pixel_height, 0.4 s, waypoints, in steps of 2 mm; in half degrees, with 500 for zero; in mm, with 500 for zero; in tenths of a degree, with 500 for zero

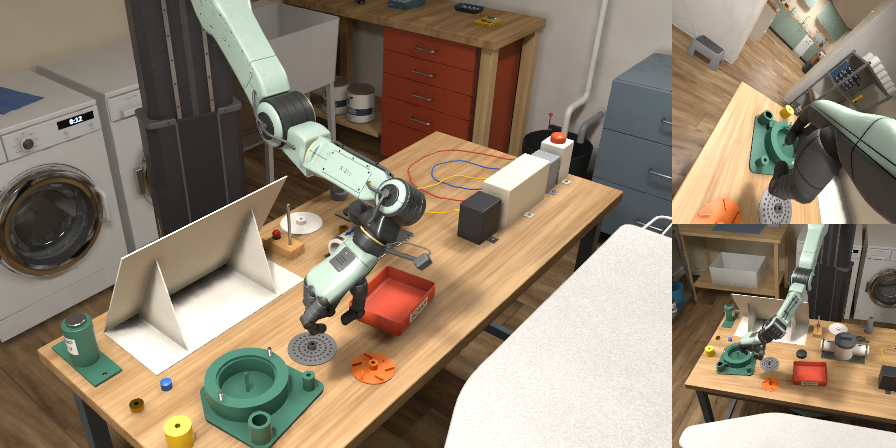R -17 815 956, -12 99 6, -85 -7 -53, 18, tips 22 30 129, 23 82 130, 8 52 90, -13 48 80. Base. Camera 1819, -1 53 85, 100 1 0

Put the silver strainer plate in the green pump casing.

R315330454489556496500t500500500i500500500m500500501r500500500 B500500500
